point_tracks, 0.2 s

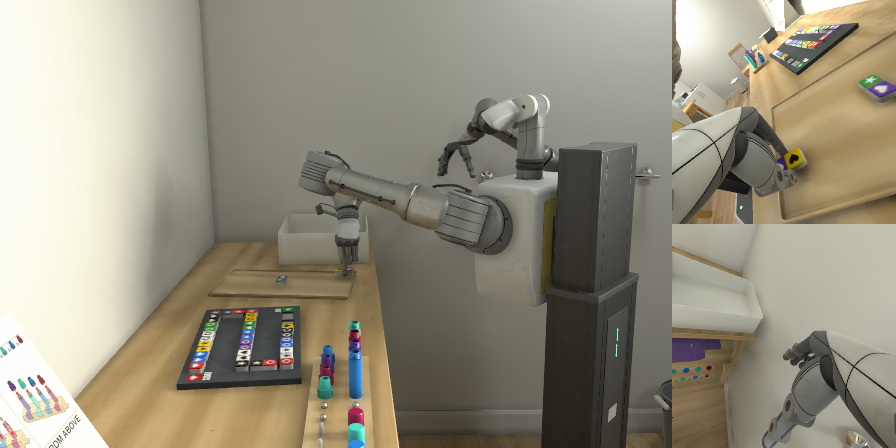R 409 -172 2201, 2 98 20, -72 -12 69, 104, tips 9 -10 133, 25 112 135, 7 113 135, -11 113 131. L 24 133 1894, 2 98 20, -3 -20 98, 10, tips 16 -32 134, 16 -69 135, 7 -47 73, -11 -44 65. Base. Camera 1349, -2 -98 -20
0: (455.6, 137.0, 2.177)
1: (470.7, 173.7, 2.158)
2: (440.1, 171.2, 2.243)
3: (0.009, -0.010, 0.133)
4: (0.025, 0.112, 0.135)
5: (0.007, 0.113, 0.135)
6: (-0.011, 0.113, 0.131)
10: (342.3, 228.3, 1.870)
11: (343.0, 266.9, 1.909)
12: (343.4, 269.6, 1.880)
13: (0.016, -0.032, 0.134)
14: (0.016, -0.069, 0.135)
15: (0.007, -0.047, 0.073)
16: (-0.011, -0.044, 0.065)
base: (0.000, 0.000, 0.000)

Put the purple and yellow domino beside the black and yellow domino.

0: (455.6, 137.0, 2.177)
1: (470.7, 173.8, 2.158)
2: (440.1, 171.2, 2.243)
10: (339.8, 221.3, 1.849)
11: (340.4, 261.0, 1.882)
12: (341.1, 262.7, 1.863)
13: (0.016, -0.047, 0.129)
14: (0.019, -0.054, 0.130)
15: (0.007, -0.047, 0.071)
16: (-0.011, -0.045, 0.062)
